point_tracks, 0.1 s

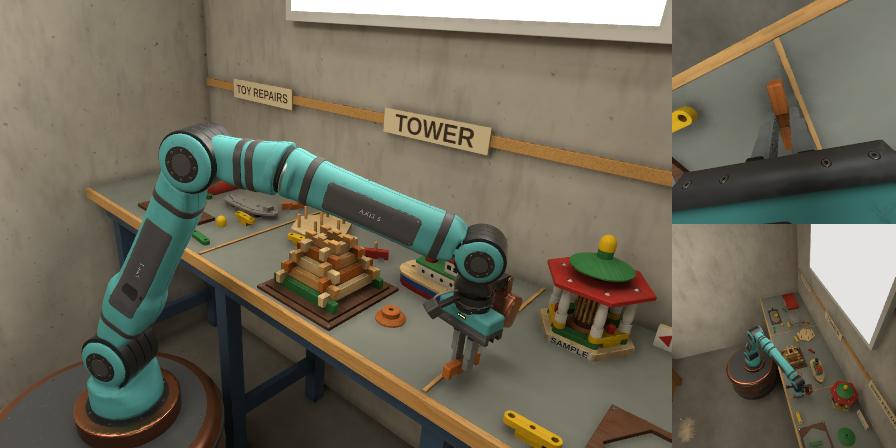R 237 254 927, -4 92 40, -59 -35 73, 15. Base. Camera 636, 4 -92 -40
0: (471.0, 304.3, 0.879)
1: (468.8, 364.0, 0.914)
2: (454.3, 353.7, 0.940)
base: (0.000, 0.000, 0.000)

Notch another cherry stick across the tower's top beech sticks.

0: (460.6, 277.1, 0.884)
1: (455.8, 335.5, 0.924)
2: (447.7, 330.1, 0.939)
